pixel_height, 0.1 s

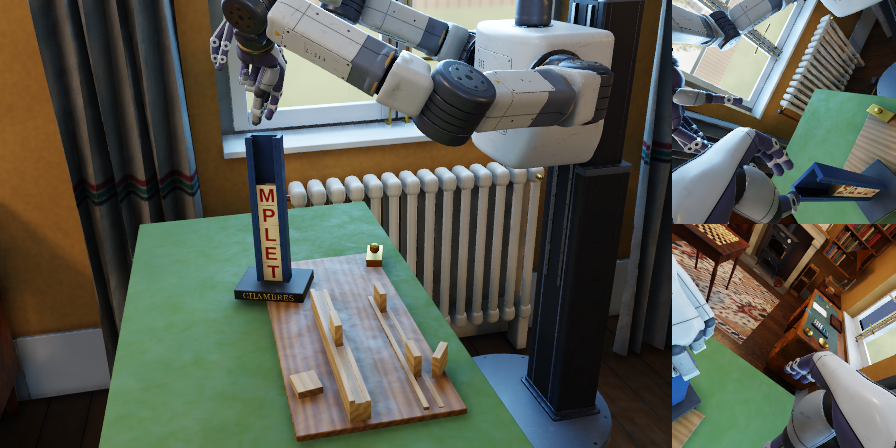R -166 197 1253, 0 100 0, -98 0 -21, 96, tips 15 -12 123, 21 106 124, 4 106 125, -13 107 122, -28 104 102. L -135 260 1096, -26 96 7, -20 2 -98, 26, tips 14 -27 124, 23 -67 126, 6 -68 125, -10 -40 61, -21 -39 55. Camera 607, -1 39 92, 100 3 0

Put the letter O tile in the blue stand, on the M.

R250061409 L260110351500500500501t500500500i501500500m500500500r500500502l500500502
